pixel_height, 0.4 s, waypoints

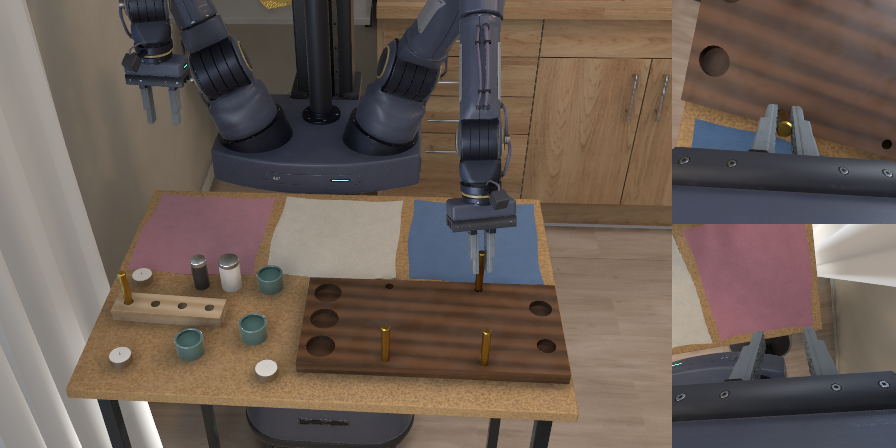R -356 789 1372, -1 100 -8, -98 0 18, 40. L 224 940 1090, 4 94 -34, -99 0 -11, 13. Base. Camera 1026, -2 61 79, 100 3 0

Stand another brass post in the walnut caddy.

R163116237 L481267080500500500496 B500500500
